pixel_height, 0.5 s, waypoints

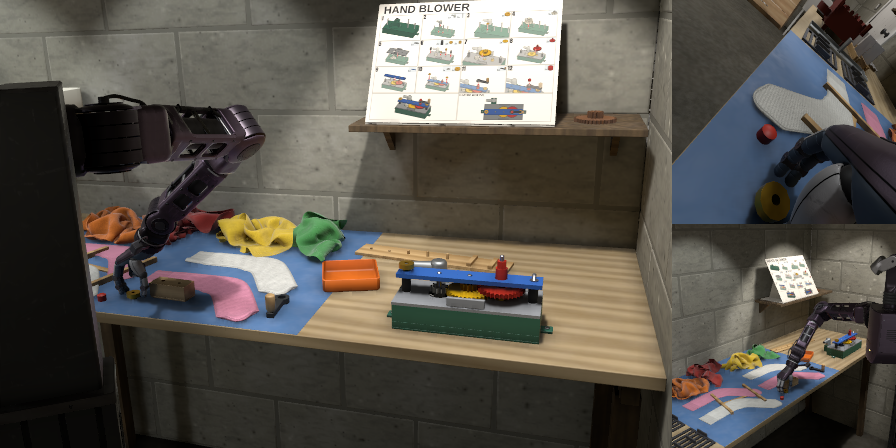R -462 560 1391, 0 100 0, -89 0 46, 42, tips 12 12 104, 20 66 105, 5 66 105, -8 34 55, -18 33 50. Base. Camera 579, -1 29 96, 100 4 0

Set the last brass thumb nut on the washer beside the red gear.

R133292013500500500490t500505500i500495500m500495500r500500500l500500499 B500500500
